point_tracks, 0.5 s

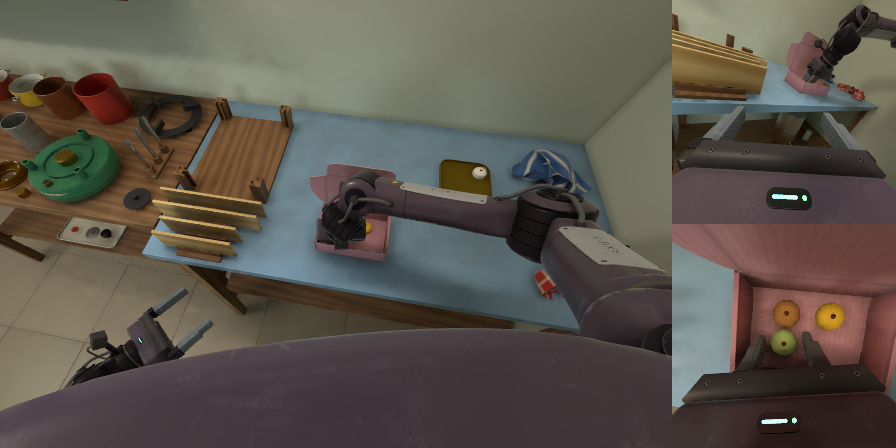R 11 30 787, 0 17 99, 100 0 0, 52. L -316 187 661, 68 -59 42, 71 43 -55, 110. Base. Camera 719, 0 -50 -87
0: (340.3, 227.4, 0.669)
1: (325.7, 234.3, 0.787)
2: (353.0, 234.2, 0.787)
10: (140.3, 349.4, 0.610)
11: (206.4, 325.8, 0.625)
12: (179.8, 291.1, 0.696)
base: (0.000, 0.000, 0.000)

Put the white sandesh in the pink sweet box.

0: (342.6, 221.9, 0.646)
1: (327.4, 229.5, 0.764)
2: (355.5, 229.9, 0.764)
10: (140.3, 349.3, 0.610)
11: (206.4, 325.7, 0.625)
12: (179.8, 291.1, 0.697)
